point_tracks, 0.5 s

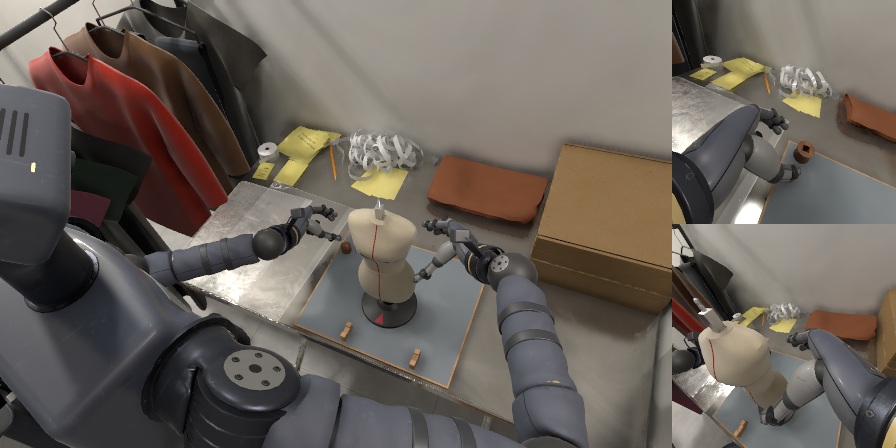R 172 52 907, -62 31 72, 28 -77 58, 96, tips 15 -18 119, 21 111 122, 4 113 122, -13 113 118, -28 111 98. L -5 7 1200, 83 24 51, 18 74 -65, 59, tips 15 -10 125, 24 -84 125, 6 -84 125, -10 -40 66, -21 -39 60. Base. Camera 1005, -14 -63 -76
0: (472.2, 231.3, 0.821)
1: (416.4, 273.7, 0.873)
2: (426.2, 226.8, 0.940)
3: (0.015, -0.018, 0.119)
4: (0.021, 0.111, 0.122)
5: (0.004, 0.113, 0.122)
6: (-0.013, 0.113, 0.118)
7: (-0.028, 0.111, 0.098)
10: (293.1, 214.2, 1.140)
11: (335.8, 237.0, 1.174)
12: (330.3, 214.6, 1.226)
13: (0.015, -0.010, 0.125)
14: (0.024, -0.084, 0.125)
15: (0.006, -0.084, 0.125)
16: (-0.010, -0.040, 0.066)
17: (-0.021, -0.039, 0.060)
base: (0.000, 0.000, 0.000)

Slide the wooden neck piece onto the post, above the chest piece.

0: (472.3, 231.3, 0.821)
1: (416.5, 273.6, 0.873)
2: (426.3, 226.7, 0.940)
4: (0.021, 0.114, 0.120)
10: (295.5, 216.6, 1.149)
11: (338.4, 237.4, 1.187)
12: (331.4, 215.6, 1.238)
14: (0.024, -0.085, 0.126)
16: (-0.010, -0.040, 0.067)
17: (-0.021, -0.039, 0.059)
